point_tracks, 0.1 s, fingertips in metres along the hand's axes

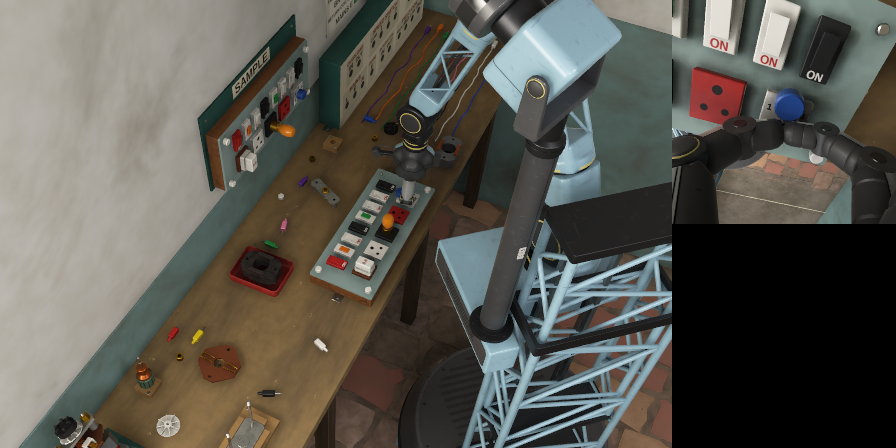R 186 -77 1999, -1 64 77, 21 -75 62, 0, tips 0 -11 157, 30 124 157, 0 8 159, -30 124 157. Camera 2347, 1 -64 -77
0: (412.1, 160.1, 1.906)
1: (407.2, 195.6, 1.992)
2: (408.4, 190.0, 2.005)
3 thumb: (0.000, -0.011, 0.157)
4 index: (0.030, 0.124, 0.157)
5 middle: (0.000, 0.008, 0.159)
6 ring: (-0.030, 0.124, 0.157)

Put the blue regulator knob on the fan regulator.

0: (412.0, 159.5, 1.905)
1: (407.0, 196.1, 1.989)
2: (408.6, 188.5, 2.005)
3 thumb: (0.000, -0.018, 0.158)
4 index: (0.030, 0.125, 0.157)
5 middle: (0.000, 0.015, 0.160)
6 ring: (-0.030, 0.125, 0.157)
